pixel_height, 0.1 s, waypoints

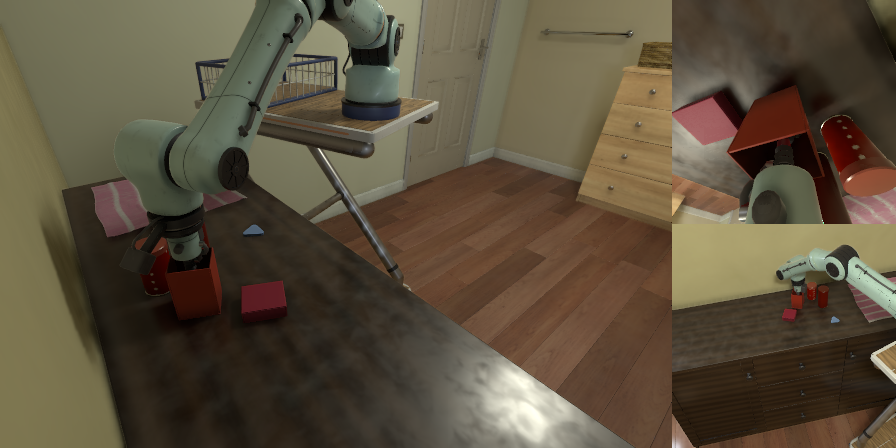R -210 342 409, 0 100 0, -99 0 -11, 0. Camera 385, 0 50 86, 100 0 0

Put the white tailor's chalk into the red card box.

R195285036500500500540
